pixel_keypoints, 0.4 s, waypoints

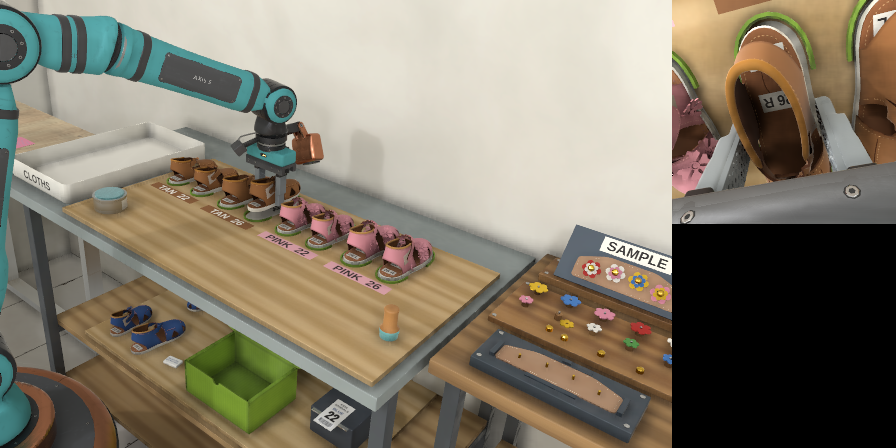R -152 -64 1493, -7 89 45, -78 -33 53, 49. Base. Camera 675, 7 -89 -45

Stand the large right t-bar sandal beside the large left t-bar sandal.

R434391504442469505423457503 B500500500
